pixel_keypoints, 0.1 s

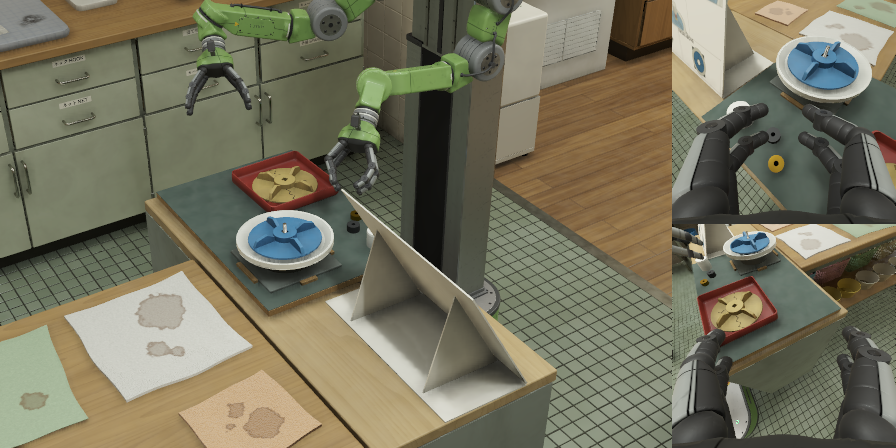R -293 -298 2623, 11 93 -34, -99 10 -5, 126, tips 18 -74 147, 18 74 147, -18 74 147, -18 -74 147. L 26 -89 2356, -24 92 -30, -95 -17 26, 37, tips 18 27 146, 18 -25 146, -18 -26 146, -18 26 146. Base. Camera 1353, 0 -83 -55

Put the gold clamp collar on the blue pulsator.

R379258500411316500353325500 L531382514506450515532457514t500501500i500497500m500498500r500502500 B500500500
